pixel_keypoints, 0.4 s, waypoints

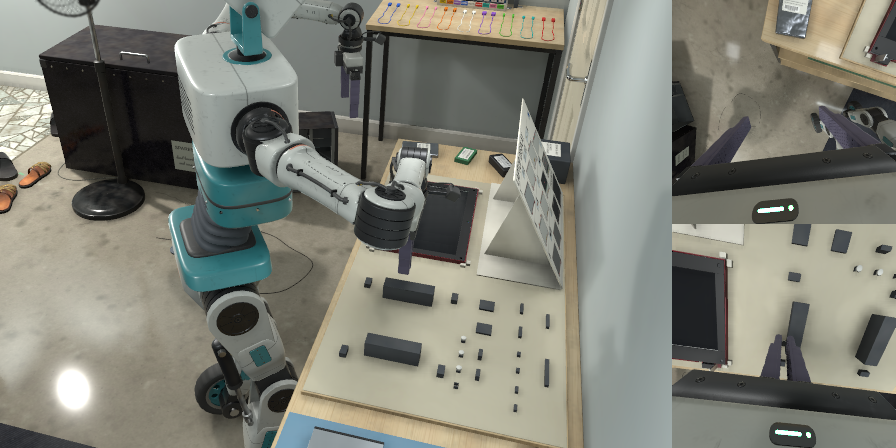R 150 91 1469, -1 82 57, -26 55 -79, 10. L 39 -357 1985, -1 82 58, 17 57 -80, 128. Base. Camera 1003, 1 -82 -58

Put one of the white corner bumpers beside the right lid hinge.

R551448568549510563547518567 L513261500
